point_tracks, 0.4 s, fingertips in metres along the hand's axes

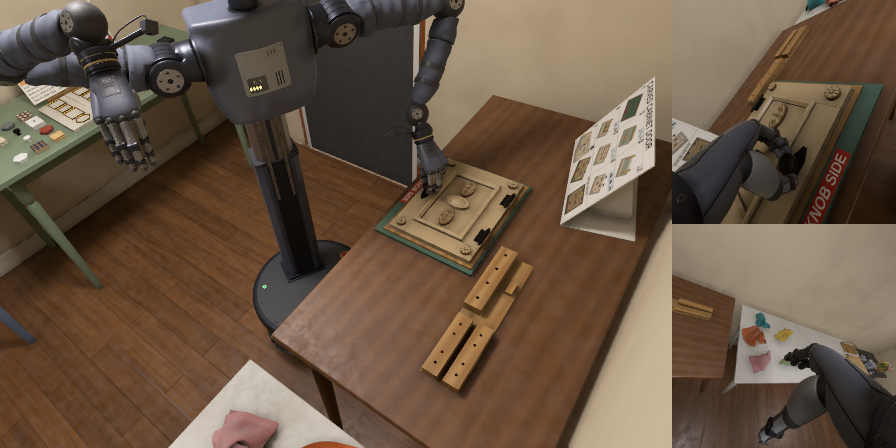R -360 -152 873, 11 68 72, 37 65 -66, 96, tips 15 -12 123, 21 106 124, 4 106 125, -13 107 122, -28 104 102. L 287 -121 1438, 12 68 72, -36 -65 67, 29, tips 15 -24 125, 24 -68 126, 6 -67 125, -10 -40 60, -21 -40 54. Base. Camera 1052, -11 -68 -72
0: (115.5, 86.0, 0.786)
1: (141.6, 127.2, 0.911)
2: (147.7, 159.9, 0.834)
3 thumb: (0.015, -0.012, 0.123)
4 index: (0.021, 0.106, 0.124)
5 middle: (0.004, 0.106, 0.125)
6 ring: (-0.013, 0.107, 0.122)
7 little: (-0.028, 0.104, 0.102)
10: (428.0, 153.7, 1.351)
11: (423.3, 179.5, 1.454)
12: (431.1, 188.7, 1.421)
13 thumb: (0.015, -0.024, 0.125)
14 index: (0.024, -0.068, 0.126)
15 middle: (0.006, -0.067, 0.125)
16 ring: (-0.010, -0.040, 0.060)
17 little: (-0.021, -0.040, 0.054)
base: (0.000, 0.000, 0.000)

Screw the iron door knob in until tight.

0: (115.3, 85.9, 0.786)
1: (141.4, 127.1, 0.912)
2: (147.4, 159.8, 0.834)
10: (427.8, 153.8, 1.351)
11: (418.4, 182.7, 1.447)
12: (435.6, 185.2, 1.430)
13 thumb: (0.015, -0.022, 0.125)
14 index: (0.024, -0.072, 0.126)
15 middle: (0.006, -0.070, 0.125)
16 ring: (-0.010, -0.040, 0.062)
17 little: (-0.021, -0.040, 0.057)
